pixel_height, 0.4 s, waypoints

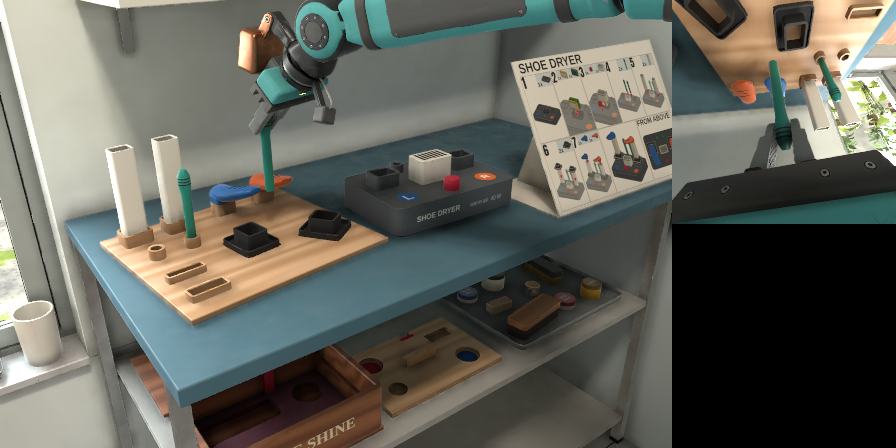R -127 260 974, -54 72 44, -64 0 -77, 20. Camera 471, -1 41 91, 100 3 0

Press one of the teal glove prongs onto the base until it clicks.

R345096228502524502480
